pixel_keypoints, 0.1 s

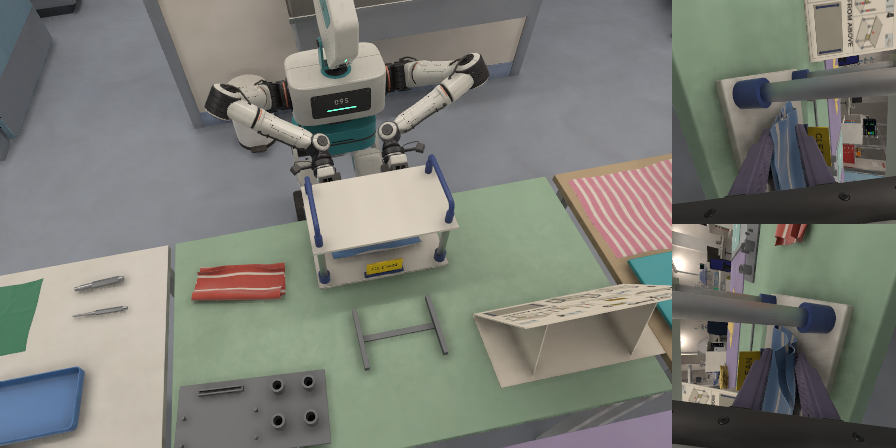R 2 9 1345, 22 96 -19, -3 20 98, 32. L 203 -28 1359, 15 97 -19, 3 -20 -98, 32. Base. Camera 1142, -5 -58 -81

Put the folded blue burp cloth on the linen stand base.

R489432505498487507498492507 L558414505567468507564474507 B500500500
